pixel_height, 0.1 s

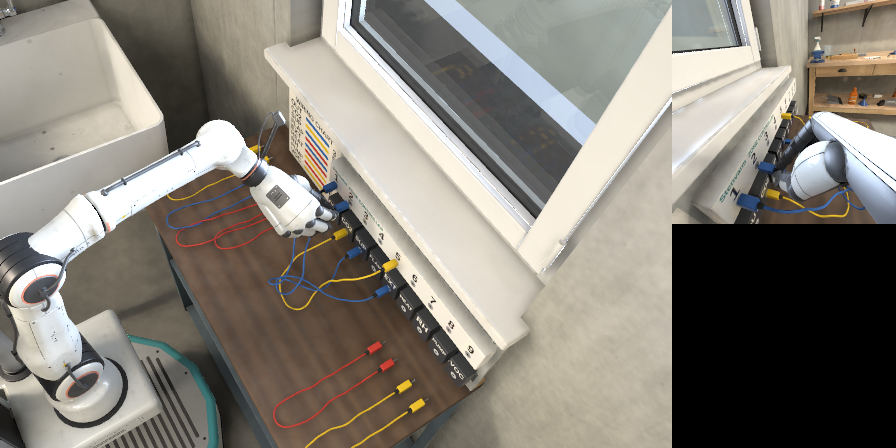R 55 1062 741, 55 77 33, 52 0 -86, 0, tips 21 54 176, 23 77 178, 9 62 101, -14 57 90, -30 56 81. Base. Camera 1248, 5 83 55, 100 -7 0

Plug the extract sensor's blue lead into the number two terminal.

R331209188t501512497i502489496m500500496r500500496l501501497 B500500500
